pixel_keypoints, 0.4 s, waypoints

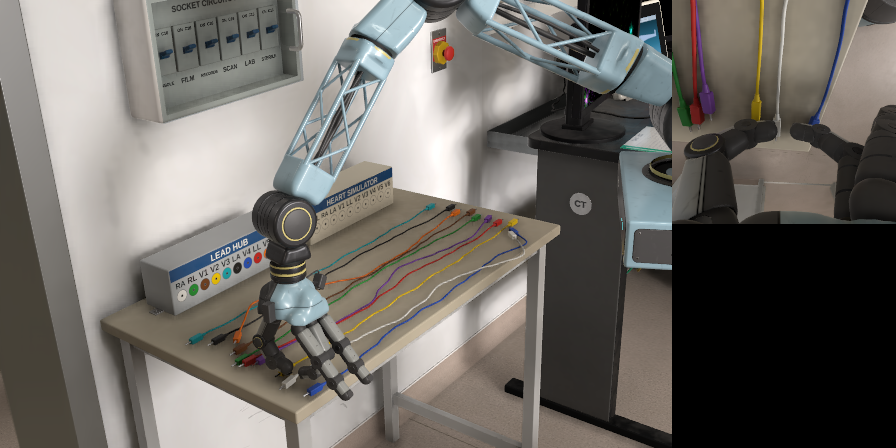R -68 256 1430, 6 95 30, 82 12 -55, 15, tips 0 -20 158, 30 122 159, 0 17 160, -30 122 159. Base. Camera 799, -6 -92 -38

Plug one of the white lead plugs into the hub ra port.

R454628501450720502469728500t500500500i500503497m500500500r500503497 B500500500
